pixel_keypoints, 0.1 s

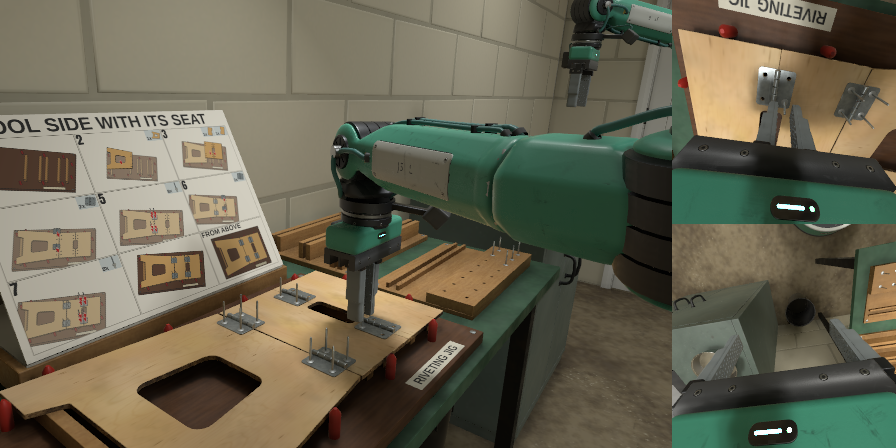R 579 -294 1169, -3 96 27, -59 20 -78, 110. L 33 112 647, -4 96 27, -59 20 -78, 16. Base. Camera 338, 4 -96 -27

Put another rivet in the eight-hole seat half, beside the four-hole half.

R747238500 L529494500516631500531617500 B500500500
